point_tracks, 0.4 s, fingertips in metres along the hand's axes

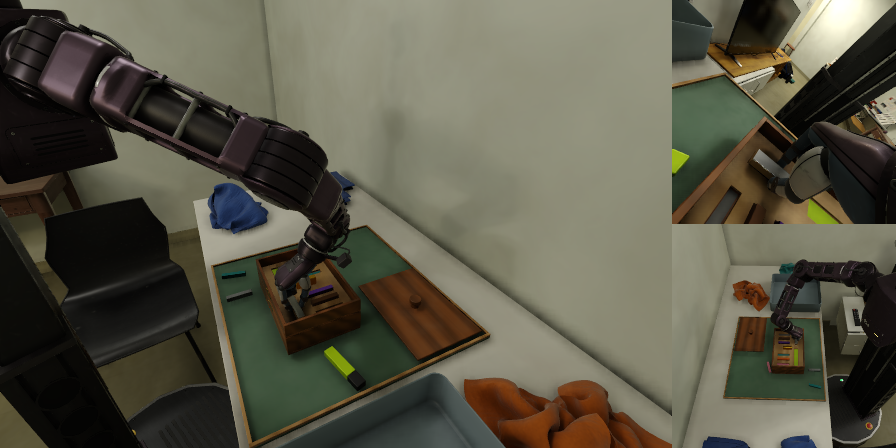R -89 175 703, 2 87 49, -91 22 -35, 6, tips 13 25 104, 13 50 106, 5 37 53, -8 35 48, -18 35 43. Base. Camera 573, -3 -87 -49
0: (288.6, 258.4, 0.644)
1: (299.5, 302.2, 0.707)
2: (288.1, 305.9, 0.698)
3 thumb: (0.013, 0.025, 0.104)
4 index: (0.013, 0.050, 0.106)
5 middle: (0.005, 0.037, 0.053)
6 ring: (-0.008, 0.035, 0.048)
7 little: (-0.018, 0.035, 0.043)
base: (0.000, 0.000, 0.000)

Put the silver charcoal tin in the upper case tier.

0: (288.4, 258.2, 0.644)
1: (301.3, 301.3, 0.709)
2: (285.7, 306.4, 0.696)
3 thumb: (0.012, 0.019, 0.105)
4 index: (0.012, 0.058, 0.105)
5 middle: (0.005, 0.035, 0.056)
6 ring: (-0.008, 0.034, 0.051)
7 little: (-0.017, 0.033, 0.046)
